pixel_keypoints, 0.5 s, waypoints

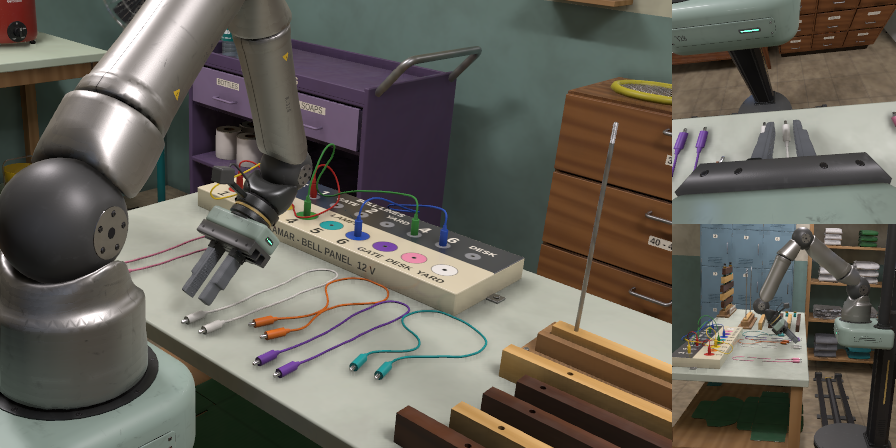R -192 95 1153, -53 80 -28, -74 -28 61, 25. Camera 573, 6 -93 -37

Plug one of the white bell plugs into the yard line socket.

R411524510375633511354618511
